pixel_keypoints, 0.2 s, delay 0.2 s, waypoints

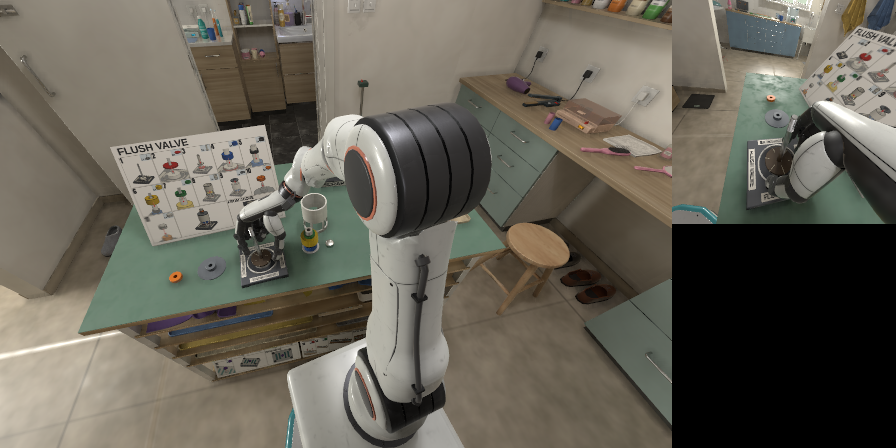R -213 81 724, -8 89 44, -97 -17 15, 44, tips 21 21 176, 21 111 178, 8 62 105, -14 58 93, -30 56 84. Camera 647, 0 -67 -75

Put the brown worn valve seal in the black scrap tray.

R423487510437547511414540512t500500500i500500500m500500500r500500499l500500500
